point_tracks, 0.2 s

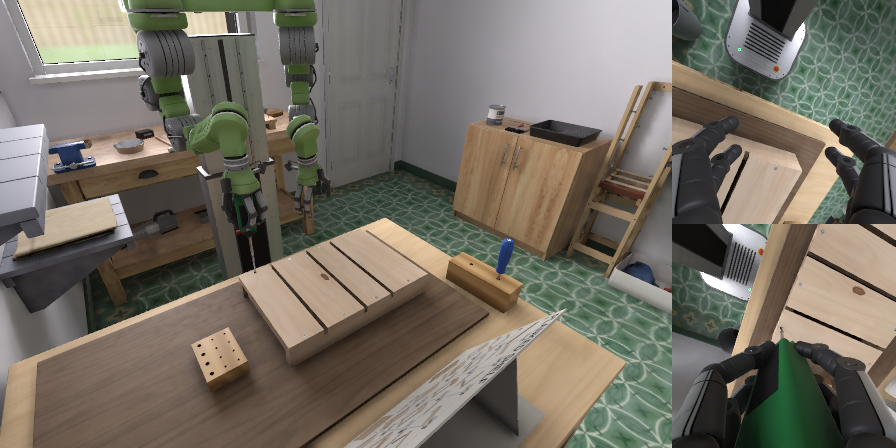R -231 -5 896, 3 87 49, 86 23 -46, 18, tips 20 -16 144, 18 18 146, -18 16 145, -18 -17 145. L -70 -72 1148, 10 76 64, 50 -60 63, 101, tips 18 58 146, 18 -59 147, -18 -58 147, -18 58 147. Base. Camera 700, -1 -86 -52
0: (238.4, 178.0, 0.838)
1: (240.6, 219.6, 0.905)
2: (251.5, 222.9, 0.887)
3: (0.020, -0.016, 0.144)
4: (0.018, 0.018, 0.146)
5: (-0.018, 0.016, 0.145)
6: (-0.018, -0.017, 0.145)
10: (308.6, 170.5, 1.071)
11: (323.3, 191.6, 1.186)
12: (303.7, 211.8, 1.110)
13: (0.018, 0.058, 0.146)
14: (0.018, -0.059, 0.147)
15: (-0.018, -0.058, 0.147)
16: (-0.018, 0.058, 0.147)
base: (0.000, 0.000, 0.000)

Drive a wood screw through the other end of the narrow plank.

0: (239.9, 182.1, 0.845)
1: (244.1, 223.8, 0.908)
2: (250.7, 225.8, 0.898)
3: (0.018, 0.019, 0.121)
4: (0.018, -0.035, 0.104)
5: (-0.018, -0.034, 0.103)
6: (-0.018, 0.034, 0.102)
10: (308.5, 170.5, 1.071)
11: (323.3, 191.6, 1.186)
12: (303.7, 211.8, 1.110)
15: (-0.018, -0.059, 0.147)
